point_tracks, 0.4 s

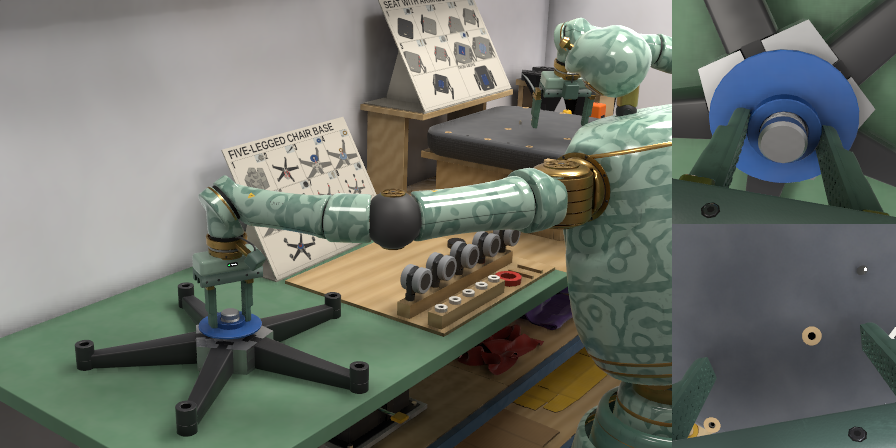R 528 -241 2212, -3 85 53, 100 -3 9, 110. L -185 161 1631, 0 94 33, -89 15 -42, 51. Base. Camera 758, 0 -95 -32
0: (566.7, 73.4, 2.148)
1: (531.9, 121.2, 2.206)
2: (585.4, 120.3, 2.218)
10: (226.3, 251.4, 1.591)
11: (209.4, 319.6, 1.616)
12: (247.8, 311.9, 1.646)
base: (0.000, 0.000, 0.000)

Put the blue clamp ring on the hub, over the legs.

0: (566.9, 73.4, 2.148)
1: (532.0, 121.2, 2.206)
2: (585.6, 120.3, 2.218)
10: (226.7, 258.6, 1.595)
11: (212.6, 325.9, 1.622)
12: (245.4, 319.2, 1.648)
